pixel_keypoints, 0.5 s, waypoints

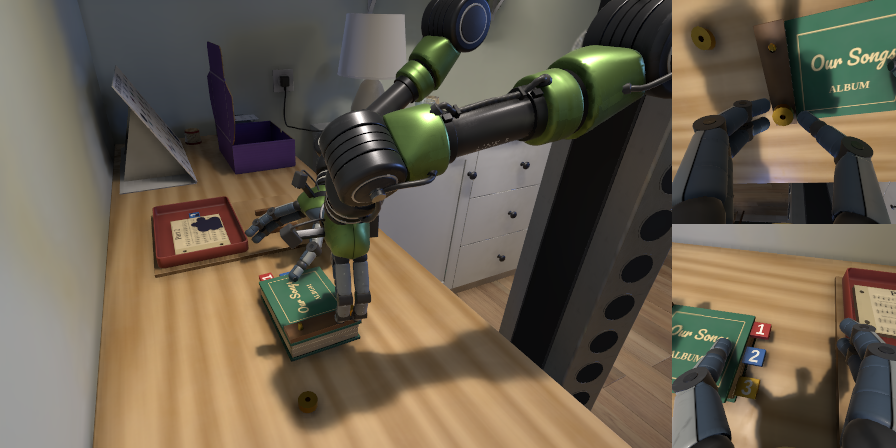R -107 48 691, -69 71 -16, -62 -45 64, 120, tips 0 -69 146, 12 68 147, -12 68 147. L 13 110 557, 0 91 40, -19 -40 90, 30, tips 0 24 145, 12 -23 146, -12 -23 146. Base. Camera 423, 2 -88 -47

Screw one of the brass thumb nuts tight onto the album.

R488475504459576520422519500t500506502i500500500m500500500 L502504484491614466522618530t500500500i500500500m500501500 B500500500
